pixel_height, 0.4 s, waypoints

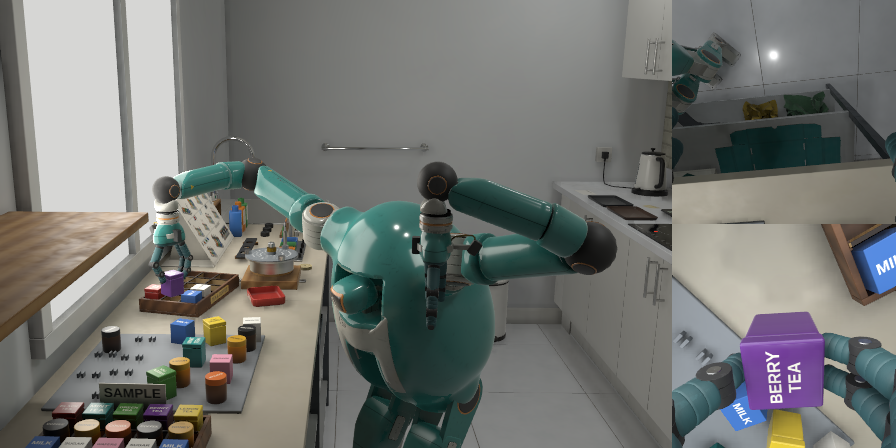R -441 574 1861, 1 100 -1, 66 0 75, 40, tips 0 -29 145, 12 28 146, -12 28 147. L 182 449 1266, 0 100 0, -18 0 -98, 126, tips 0 75 145, 12 -74 147, -12 -74 147. Base. Camera 722, 0 23 97, 100 0 0

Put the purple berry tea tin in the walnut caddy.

R176260147500558501485t500513496i500489497m500489497 L433306273500500500500 B500500500
